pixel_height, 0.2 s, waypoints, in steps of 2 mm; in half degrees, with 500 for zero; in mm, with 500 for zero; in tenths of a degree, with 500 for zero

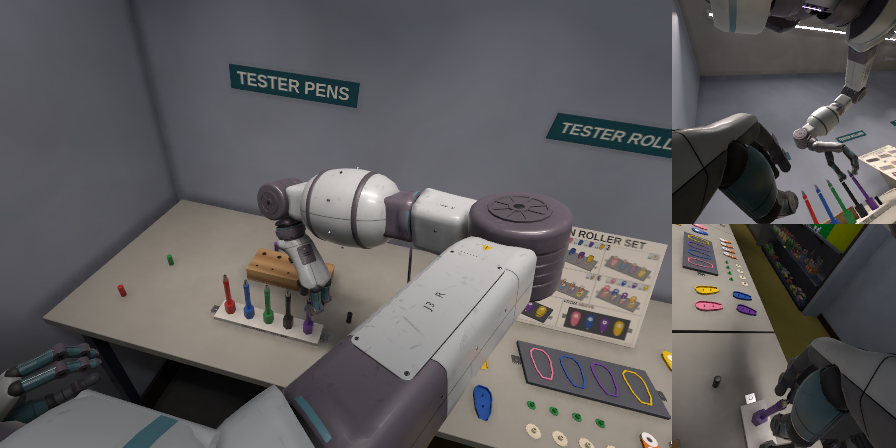R -11 614 517, -5 99 9, 53 10 -84, 25, tips 21 35 153, 34 81 155, 9 81 155. L -418 632 323, 74 26 62, -20 96 -17, 30, tips 22 -33 154, 30 -83 155, 6 -84 154. Base. Camera 1598, 5 60 80, 100 -8 0

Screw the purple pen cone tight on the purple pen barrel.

R308296492500500500492t500505500i500496500m500496500 L087371483500500500501t500500500i500500500m500500500 B500500500
